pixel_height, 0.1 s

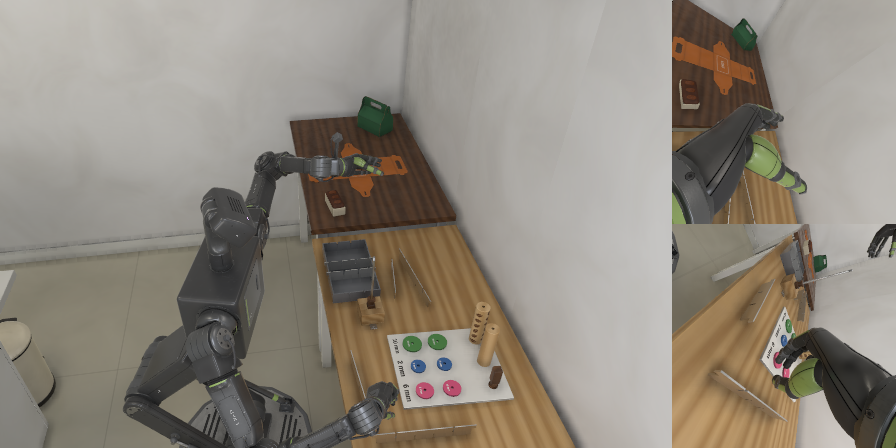R 157 1331 857, 55 83 13, -12 -7 99, 17, tips 15 31 125, 24 63 125, 6 63 125, -10 40 66, -21 39 60. L 151 989 1552, 97 24 -7, 0 -24 -97, 96, tips 15 12 123, 21 -106 124, 4 -106 125, -13 -107 122, -28 -104 102. Base. Camera 1441, 0 62 78, 100 -1 0

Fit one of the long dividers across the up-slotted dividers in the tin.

R405413101500501500502t500499500i500501500m500502500r500499499l500500500 L378166452m500500500 B500500500
